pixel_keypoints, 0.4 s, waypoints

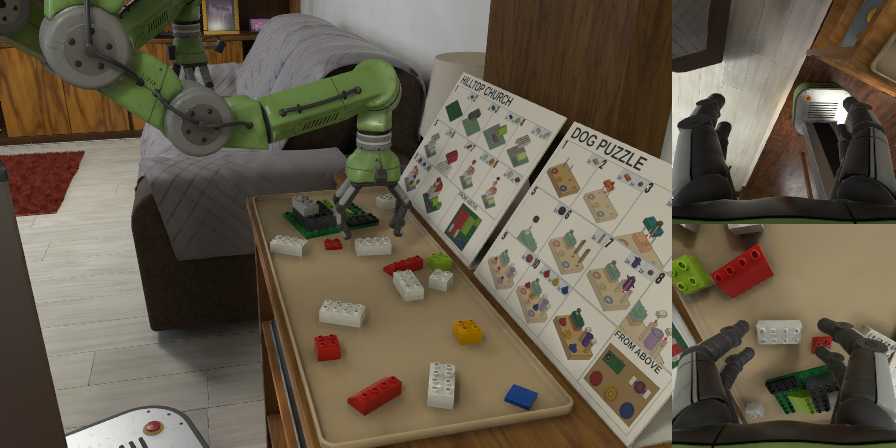R 63 5 1130, -1 91 41, -99 5 -13, 75, tips 18 -46 147, 18 45 147, -18 46 147, -18 -46 147. L -332 -281 1454, 0 91 41, 56 34 -75, 126, tips 18 74 147, 18 -74 147, -18 -74 147, -18 74 147. Base. Camera 523, 0 -91 -41

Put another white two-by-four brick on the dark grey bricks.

R540422498565514497511518498t500500500i500500500m500500500r500499500 L353240500 B500500500
